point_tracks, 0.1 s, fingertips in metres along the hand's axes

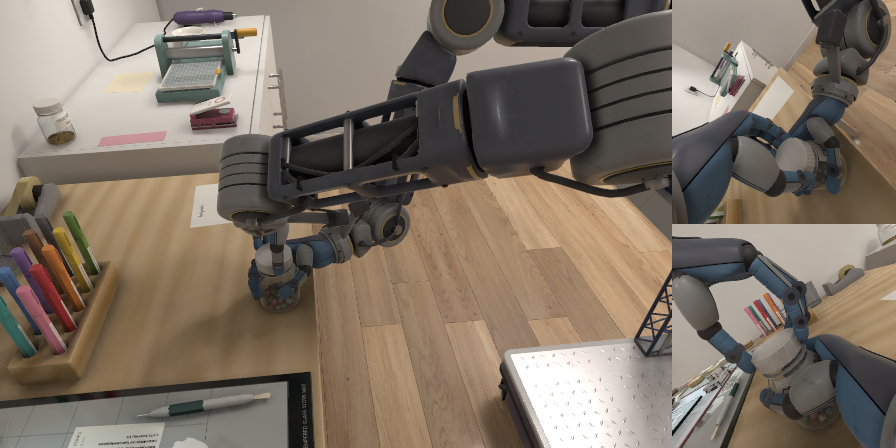R -92 90 668, -34 67 -66, -94 -18 30, 30, tips 13 18 102, 18 62 104, 3 59 104, -10 64 102. L -83 39 663, 0 78 62, 17 61 -77, 42, tips 14 -9 105, 16 -63 105, 2 -64 105, -11 -58 102. Camera 527, -4 -79 -62
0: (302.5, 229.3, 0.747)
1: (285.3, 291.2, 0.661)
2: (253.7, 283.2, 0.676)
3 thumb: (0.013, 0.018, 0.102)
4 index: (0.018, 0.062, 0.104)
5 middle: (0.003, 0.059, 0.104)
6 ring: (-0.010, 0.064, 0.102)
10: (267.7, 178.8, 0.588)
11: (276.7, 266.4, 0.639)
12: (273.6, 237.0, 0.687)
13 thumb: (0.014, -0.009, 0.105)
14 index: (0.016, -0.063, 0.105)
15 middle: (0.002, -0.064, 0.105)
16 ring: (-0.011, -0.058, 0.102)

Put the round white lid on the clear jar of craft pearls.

0: (302.5, 229.7, 0.748)
1: (280.7, 290.5, 0.664)
2: (258.7, 285.0, 0.674)
3 thumb: (0.015, 0.052, 0.091)
4 index: (0.017, 0.040, 0.098)
5 middle: (0.004, 0.049, 0.099)
6 ring: (-0.010, 0.056, 0.100)
10: (267.4, 179.9, 0.588)
11: (276.9, 267.7, 0.639)
12: (273.1, 237.7, 0.687)
13 thumb: (0.014, -0.007, 0.105)
14 index: (0.015, -0.065, 0.105)
15 middle: (0.002, -0.066, 0.105)
16 ring: (-0.011, -0.060, 0.102)
